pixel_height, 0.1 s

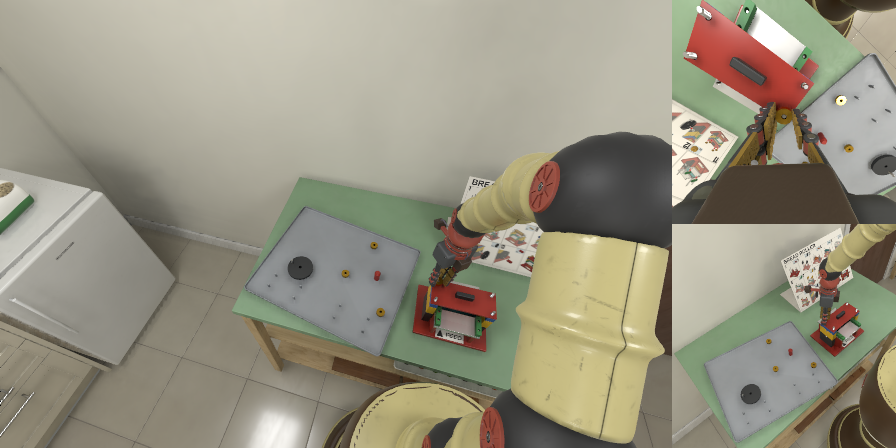R 300 805 427, 0 100 0, -93 0 -36, 25. Base. Camera 974, 0 79 62, 100 0 0

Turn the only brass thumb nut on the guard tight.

R438278169501547500511 B500500500
